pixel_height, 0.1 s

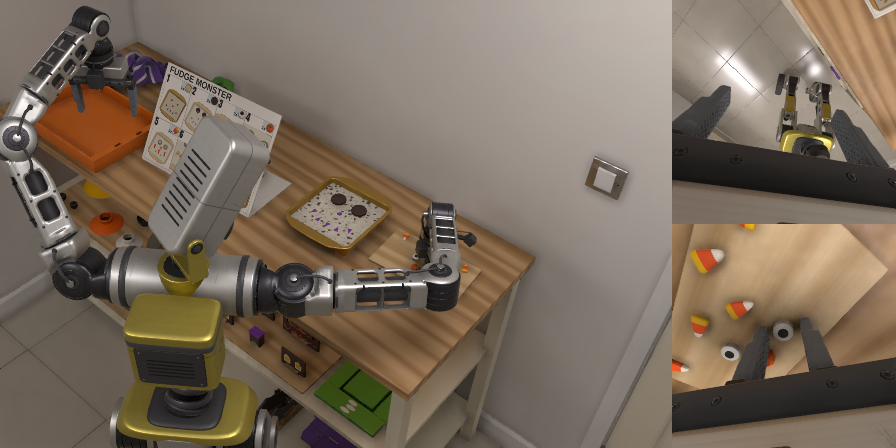R 299 1454 1384, -1 100 4, 19 4 -98, 35. L -471 1023 1456, 0 100 0, 100 0 -7, 110. Base. Camera 1477, 3 68 73, 100 -4 0

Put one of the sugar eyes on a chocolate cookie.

R429272023500500500481 L107107454 B500500500
